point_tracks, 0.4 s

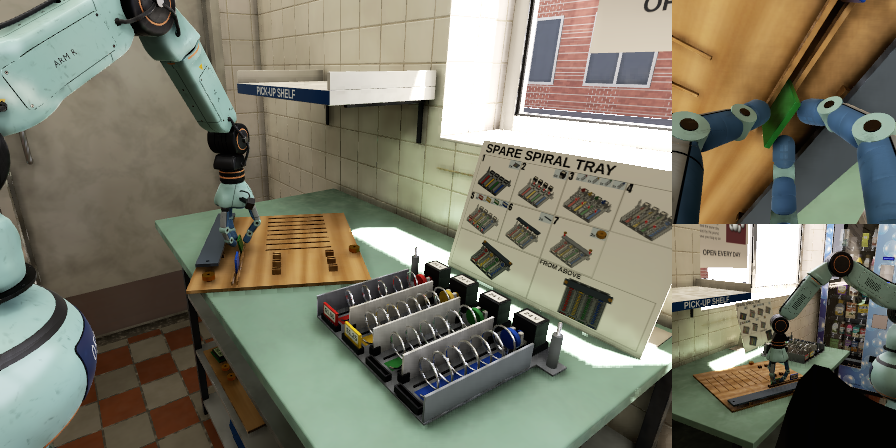R -250 36 1070, 0 94 35, -99 4 -11, 24, tips 0 -20 146, 17 10 147, -18 10 147. Base. Camera 451, 0 -94 -35
0: (232.7, 191.6, 1.027)
1: (245.7, 236.6, 1.072)
2: (228.0, 237.4, 1.067)
3: (0.000, -0.020, 0.146)
4: (0.017, 0.010, 0.147)
5: (-0.018, 0.010, 0.147)
base: (0.000, 0.000, 0.000)

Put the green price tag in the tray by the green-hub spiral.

0: (232.7, 191.9, 1.028)
1: (243.5, 236.9, 1.072)
2: (230.3, 237.5, 1.068)
3: (0.000, -0.015, 0.146)
4: (0.011, 0.007, 0.146)
5: (-0.013, 0.007, 0.146)
